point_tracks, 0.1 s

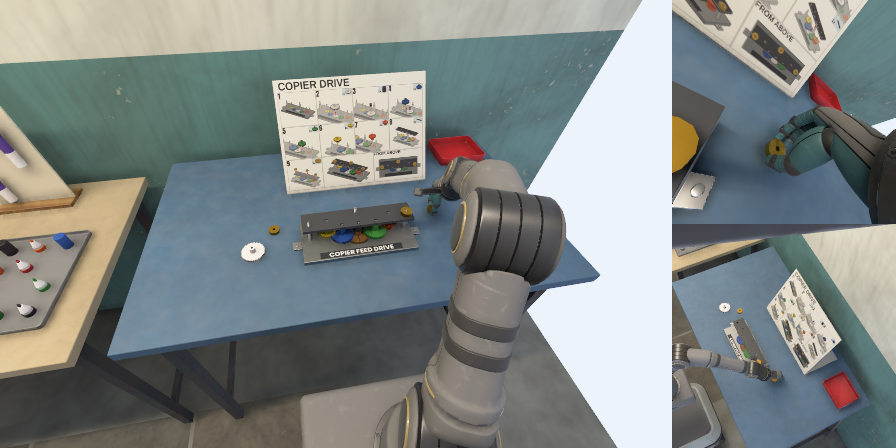R 260 -43 796, -1 69 73, 20 -71 67, 19, tips 14 23 105, 20 56 105, 5 54 104. Base. Head -9 47. Camera 574, 0 -69 -73
0: (444.9, 170.2, 0.709)
1: (432.5, 211.9, 0.783)
2: (432.2, 202.0, 0.809)
3: (0.014, 0.023, 0.105)
4: (0.020, 0.056, 0.105)
5: (0.005, 0.054, 0.104)
base: (0.000, 0.000, 0.000)
head: (-0.161, 0.814)

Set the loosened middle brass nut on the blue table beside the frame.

0: (443.0, 174.7, 0.718)
1: (431.1, 213.6, 0.798)
2: (431.2, 207.4, 0.814)
3: (0.015, 0.041, 0.099)
4: (0.018, 0.045, 0.102)
5: (0.005, 0.048, 0.102)
